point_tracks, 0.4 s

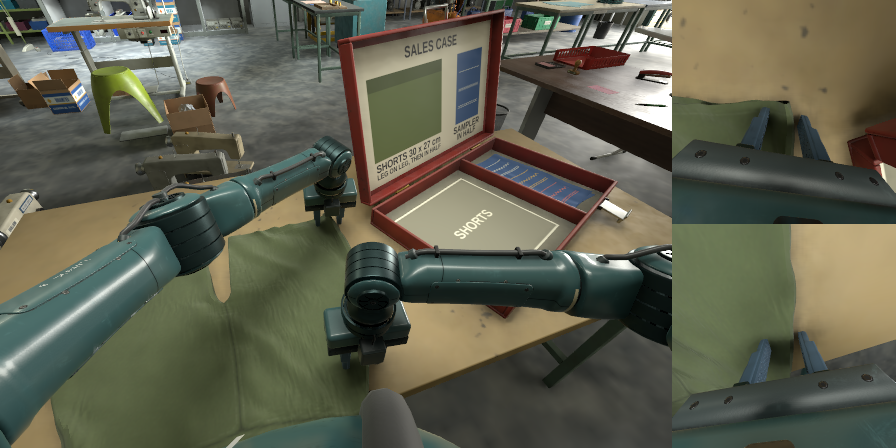R 40 213 485, -1 74 67, 99 -11 12, 40. L -18 -11 738, -5 55 84, 99 -10 12, 41. Base. Head 8 42. Camera 502, 0 -74 -67
0: (365.7, 316.3, 0.404)
1: (341.7, 359.5, 0.481)
2: (378.4, 353.5, 0.489)
10: (328.9, 186.7, 0.638)
11: (339.8, 217.4, 0.742)
12: (315.0, 219.9, 0.735)
base: (0.000, 0.000, 0.000)
head: (0.139, 0.732)

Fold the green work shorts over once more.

0: (365.6, 316.7, 0.405)
1: (354.0, 357.7, 0.485)
2: (366.2, 355.7, 0.487)
10: (328.9, 187.4, 0.639)
11: (331.7, 218.7, 0.741)
12: (323.2, 219.5, 0.738)
